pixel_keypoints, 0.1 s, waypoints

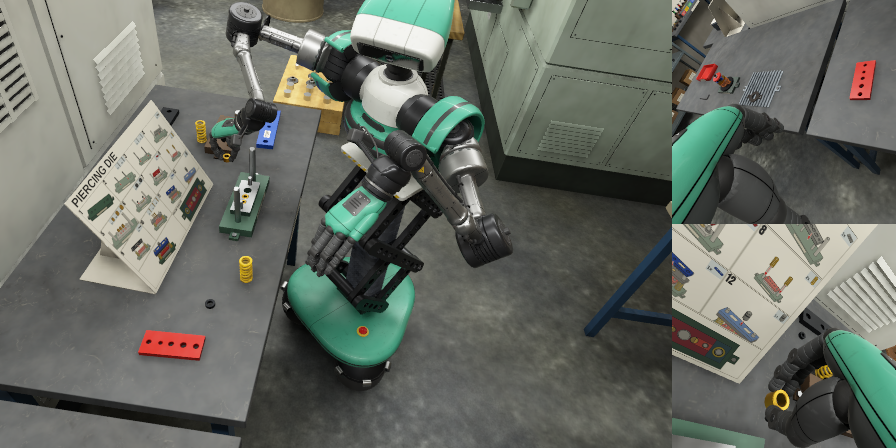R -313 -194 1363, -12 60 79, -93 -35 12, 13, tips 15 30 124, 23 56 125, 6 60 125, -10 43 56, -22 42 51. L 2 45 891, -11 70 71, 78 -38 50, 96, tips 15 12 123, 21 -106 124, 4 -106 125, -13 -107 122, -28 -104 102. Base. Camera 1849, 11 -70 -70

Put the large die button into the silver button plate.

R396363500402412501395408500t501514496i499495498m500493497r500500500l500500500 L508465501525517501477555501 B500500500
